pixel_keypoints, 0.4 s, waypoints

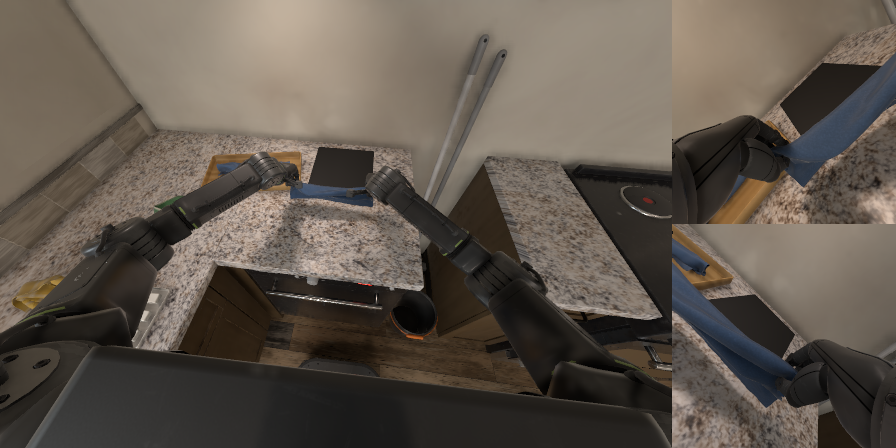R 106 -90 711, 0 47 88, 7 -88 47, 0, tips 16 44 99, 21 51 106, 3 48 105, -10 42 102, -23 45 92. L -139 -125 736, 2 48 88, -17 87 -47, 0, tips 12 -45 100, 20 -51 106, 2 -52 107, -11 -42 102, -23 -44 91. Base. Head 6 54. Camera 1541, 0 -58 -81

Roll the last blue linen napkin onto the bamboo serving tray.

R538418500t501519488i495478490m501492496r500500500l500500500 L449402500t506479487i496523490m502514494r500500500l500500500 B507507508
